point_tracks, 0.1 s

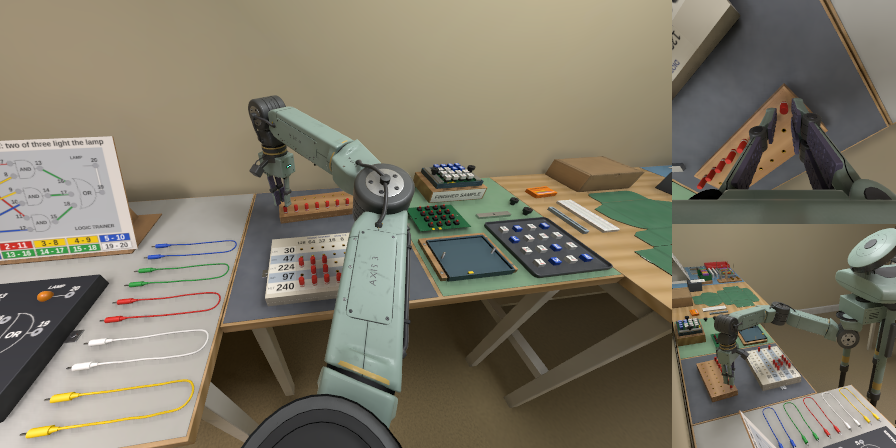R -161 -76 692, 0 77 64, -84 -35 42, 18. Base. Head -8 40. Camera 461, 0 -77 -64
0: (276.1, 161.7, 0.615)
1: (287.4, 200.2, 0.684)
2: (278.1, 196.5, 0.700)
base: (0.000, 0.000, 0.000)
head: (-0.142, 0.694)

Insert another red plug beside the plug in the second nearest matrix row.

0: (276.8, 163.9, 0.619)
1: (288.0, 202.0, 0.688)
2: (278.8, 198.2, 0.704)
